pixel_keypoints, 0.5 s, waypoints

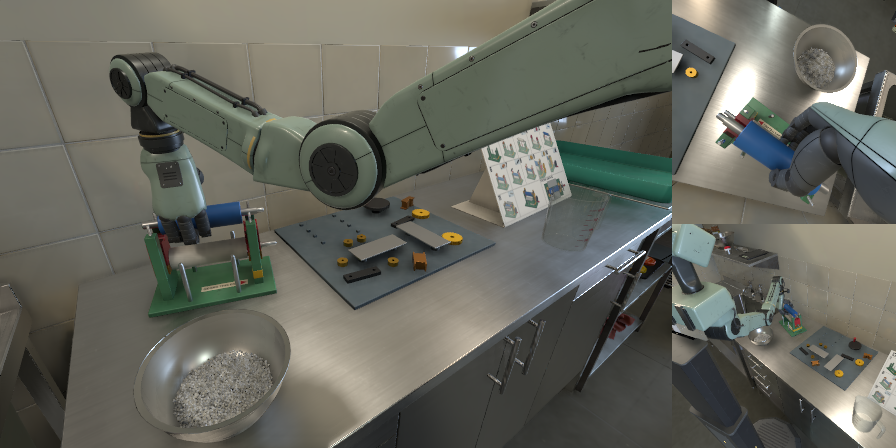R -272 -15 650, -17 38 91, 24 91 -34, 40, tips 19 27 148, 27 86 150, 5 86 150, -16 85 146. Base. Camera 448, -2 -89 -45

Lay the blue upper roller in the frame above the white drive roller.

R352461516365487509367517518t498533490i500481495m500490497r500493499 B500500500
